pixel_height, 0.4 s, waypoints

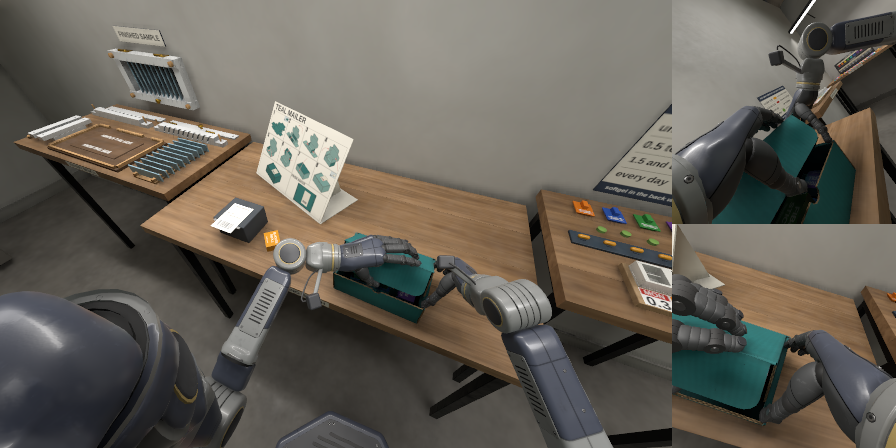R 235 540 322, -36 91 19, 47 0 88, 96, tips 17 -14 122, 21 105 125, 4 106 125, -12 107 122, -28 105 102. L 132 488 320, 72 70 6, -69 72 -5, 96, tips 17 9 123, 21 -106 124, 4 -106 125, -12 -107 121, -28 -105 102. Base. Head 20 46. Camera 628, 0 72 70, 100 0 0

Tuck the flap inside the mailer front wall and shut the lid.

R429286074499500499493t494506501i497486503r500500500l500500500 L395267137500500503500t496498501i500501500m500500500r500500500 B500500500 E499500
